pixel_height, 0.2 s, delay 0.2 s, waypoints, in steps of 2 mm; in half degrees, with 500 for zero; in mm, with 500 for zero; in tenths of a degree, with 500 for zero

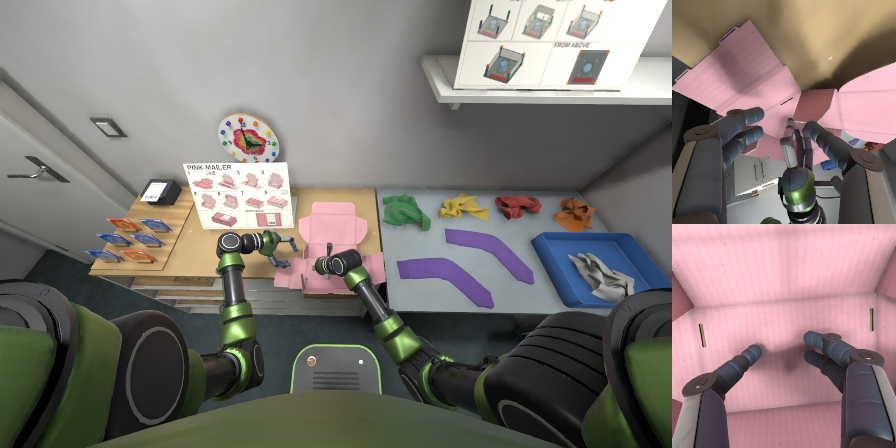R -24 864 352, 6 95 29, 100 -6 -2, 46, tips 0 -34 146, 12 30 146, -12 30 147. L -178 801 380, 56 83 -4, 54 -32 78, 44, tips 0 31 145, 12 -30 147, -12 -30 146. Base. Camera 1686, 0 83 55, 100 0 0

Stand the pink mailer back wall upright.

R328269404500499500502t500499500i500500500m500500500 L289257434481485496499t500500500i500500500m500500500 B500499500
